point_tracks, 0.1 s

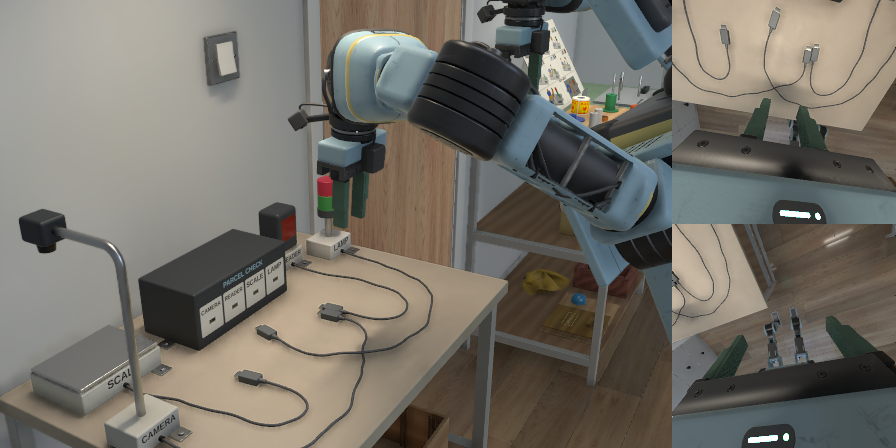R 326 -234 1345, 2 93 38, 63 -31 72, 110. L 20 -15 1108, -4 91 41, 56 -32 77, 38. Base. Camera 628, -2 -93 -38
0: (522.0, 24.1, 1.300)
1: (499.9, 99.5, 1.298)
2: (532.7, 86.4, 1.392)
10: (352.3, 135.1, 1.059)
11: (359.0, 207.2, 1.130)
12: (337.9, 219.3, 1.086)
base: (0.000, 0.000, 0.000)

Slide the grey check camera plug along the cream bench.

0: (522.1, 24.1, 1.300)
1: (500.0, 99.5, 1.298)
2: (532.7, 86.4, 1.392)
10: (355.7, 163.2, 1.090)
11: (359.1, 230.9, 1.163)
12: (339.7, 243.8, 1.118)
